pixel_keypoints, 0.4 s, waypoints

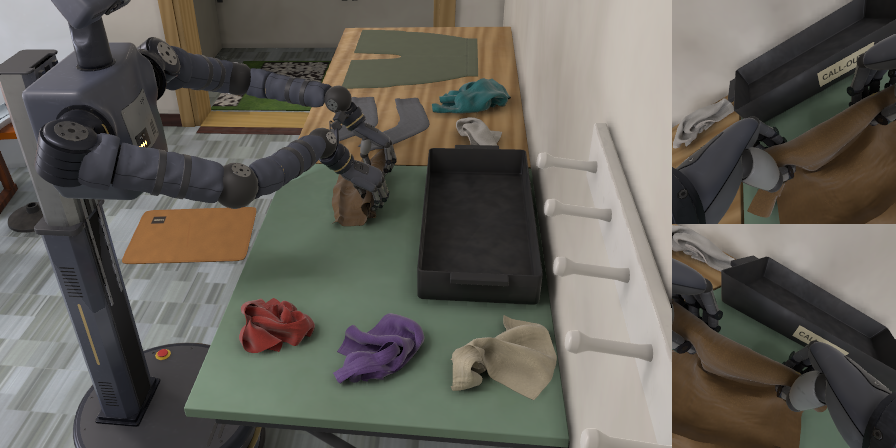R 89 -64 1853, 9 70 71, 99 3 -16, 3, tips 15 43 122, 21 63 125, 4 60 124, -12 63 121, -28 60 109. L 112 -144 1972, 3 93 37, -99 -3 16, 15, tips 17 -35 123, 21 -64 125, 4 -66 126, -13 -64 122, -27 -70 109. Base. Camera 1019, -6 -83 -55

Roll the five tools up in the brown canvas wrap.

R530408499530460499536460499t502517492i500486496m500496499r500499500l500499500 L539355499535419498543419499t500485495i500508498m500506498r500503499l500501500 B500500500
